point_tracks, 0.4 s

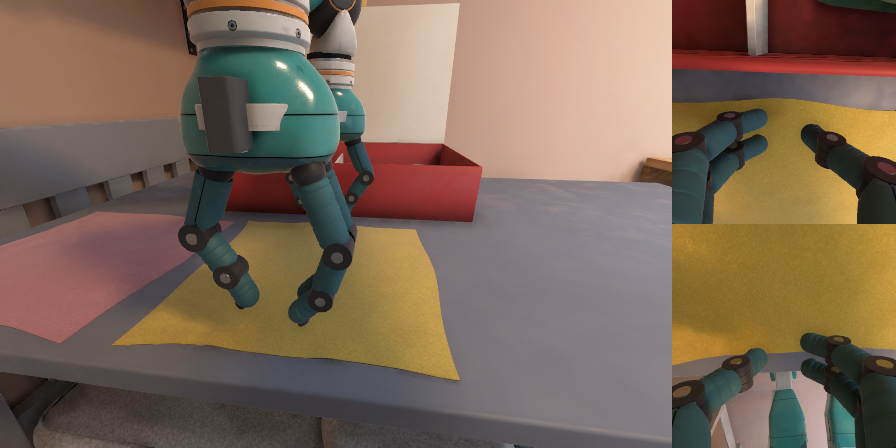R -43 47 209, 0 93 37, 99 5 -14, 26, tips 0 -22 145, 12 21 147, -12 21 146. L -9 -27 412, -1 93 37, 99 6 -13, 26, tips 0 22 145, 12 -21 147, -12 -20 147. Base. Head 8 22. Camera 967, 0 -93 -37
0: (257.6, 107.5, 0.165)
1: (243.7, 286.6, 0.212)
2: (305.4, 291.9, 0.206)
3: (0.000, -0.022, 0.145)
4: (0.012, 0.021, 0.147)
5: (-0.012, 0.021, 0.146)
10: (328.3, 111.6, 0.368)
11: (344.8, 204.2, 0.409)
12: (312.5, 202.6, 0.415)
13: (0.000, 0.022, 0.145)
14: (0.012, -0.021, 0.147)
15: (-0.012, -0.020, 0.147)
base: (0.000, 0.000, 0.000)
head: (0.138, 0.384)

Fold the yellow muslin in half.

0: (262.4, 130.3, 0.172)
1: (247.7, 298.8, 0.219)
2: (307.7, 304.4, 0.213)
5: (-0.012, 0.021, 0.147)
10: (328.3, 119.6, 0.368)
11: (345.0, 211.1, 0.411)
12: (312.5, 209.4, 0.416)
15: (-0.012, -0.021, 0.147)
